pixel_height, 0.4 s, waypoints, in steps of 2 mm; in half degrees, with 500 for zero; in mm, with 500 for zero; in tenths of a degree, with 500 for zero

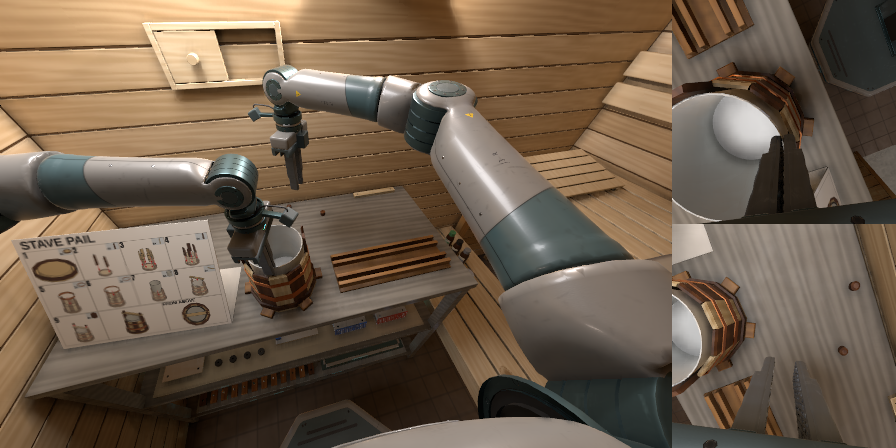R -119 394 573, 0 100 -1, 28 1 96, 22. L -163 466 314, 1 100 4, -5 4 -100, 2. Base. Camera 1508, 0 71 71, 100 0 0

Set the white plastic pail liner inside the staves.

R296182557 L269269516500500500498 B500500500
